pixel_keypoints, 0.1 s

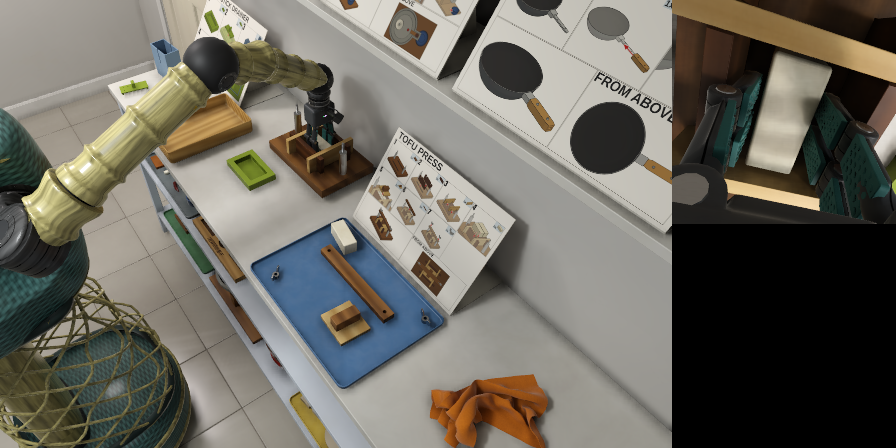R -49 -258 1757, 1 68 73, -80 44 -41, 46. Base. Camera 1187, -1 -68 -73

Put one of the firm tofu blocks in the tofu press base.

R483322493 B500500500
